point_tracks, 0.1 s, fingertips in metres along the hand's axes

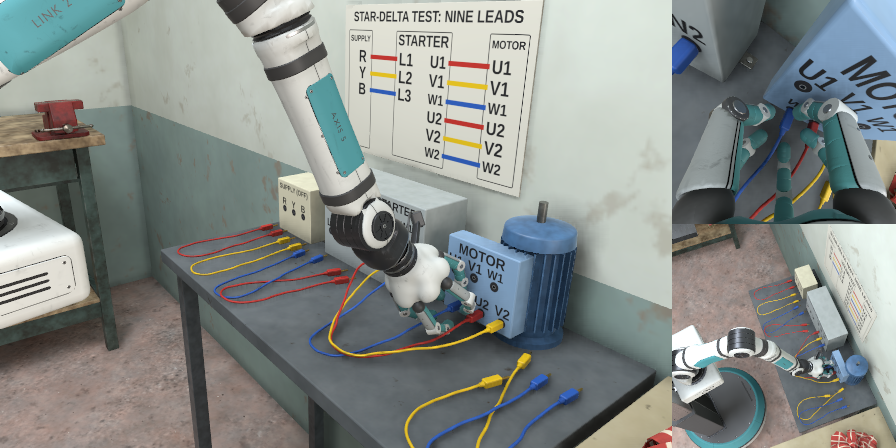R 183 134 906, 58 54 61, 33 52 -78, 44, tips 0 -30 147, 29 -9 146, 18 23 146, -18 25 147, -29 -9 147. Base. Camera 493, 0 -94 -35
0: (409.9, 269.1, 0.833)
1: (437.2, 292.6, 0.931)
2: (456.5, 317.8, 0.881)
3 thumb: (0.000, -0.030, 0.147)
4 index: (0.029, -0.009, 0.146)
5 middle: (0.018, 0.023, 0.146)
6 ring: (-0.018, 0.025, 0.147)
7 little: (-0.029, -0.009, 0.147)
base: (0.000, 0.000, 0.000)

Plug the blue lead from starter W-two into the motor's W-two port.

0: (408.1, 267.0, 0.828)
1: (435.5, 290.5, 0.927)
2: (455.4, 316.5, 0.875)
3 thumb: (0.000, -0.031, 0.147)
4 index: (0.047, -0.016, 0.150)
5 middle: (0.019, 0.027, 0.147)
6 ring: (-0.019, 0.025, 0.147)
